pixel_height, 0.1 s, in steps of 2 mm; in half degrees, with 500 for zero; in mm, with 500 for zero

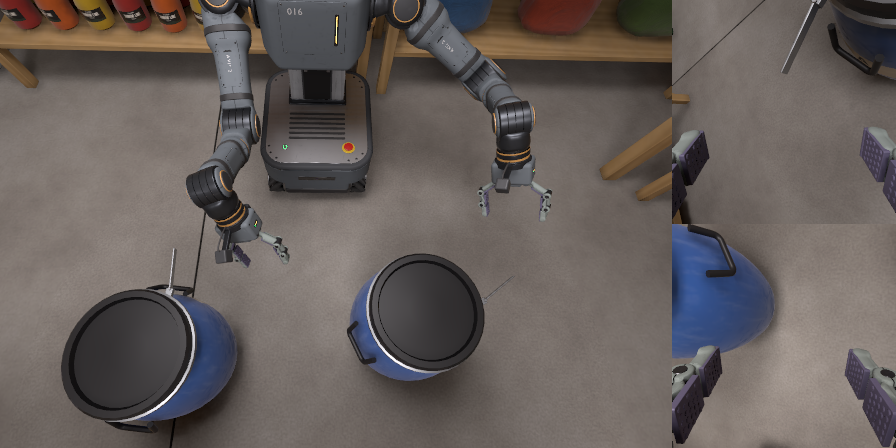R -137 778 226, 34 87 -36, -93 37 1, 90. L 431 732 322, 28 77 -57, -79 52 32, 106. Camera 1334, 3 93 38, 100 -3 0

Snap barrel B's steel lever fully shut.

R238255273503498520500 L512215301500500501500
